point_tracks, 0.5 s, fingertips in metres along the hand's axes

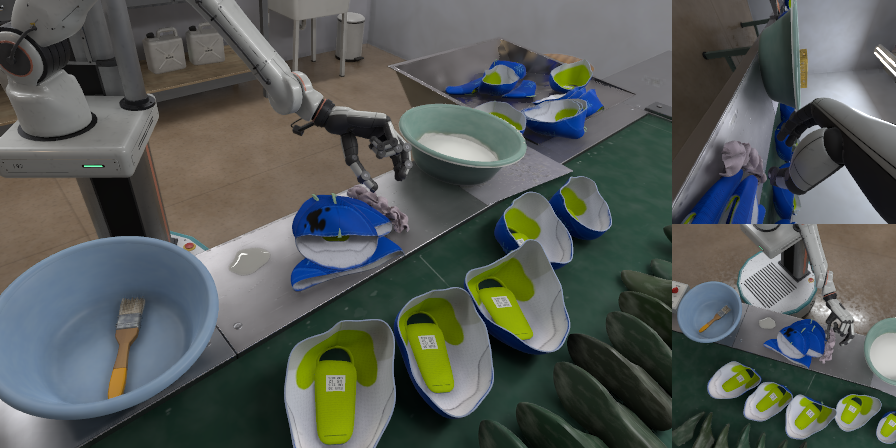R 117 -108 1027, 42 91 -3, 88 -39 28, 53, tips 21 29 176, 33 104 178, 9 104 178, -14 57 94, -30 55 85. Camera 1447, 6 -77 -64
0: (363.3, 130.7, 1.031)
1: (371.5, 182.6, 1.017)
2: (397.9, 171.3, 1.038)
3 thumb: (0.021, 0.029, 0.176)
4 index: (0.033, 0.104, 0.178)
5 middle: (0.009, 0.104, 0.178)
6 ring: (-0.014, 0.057, 0.094)
7 little: (-0.030, 0.055, 0.085)

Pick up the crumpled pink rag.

0: (362.7, 150.9, 1.061)
1: (371.4, 201.3, 1.048)
2: (395.8, 190.3, 1.068)
3 thumb: (0.021, 0.031, 0.176)
4 index: (0.033, 0.102, 0.178)
5 middle: (0.009, 0.101, 0.178)
7 little: (-0.029, 0.056, 0.084)
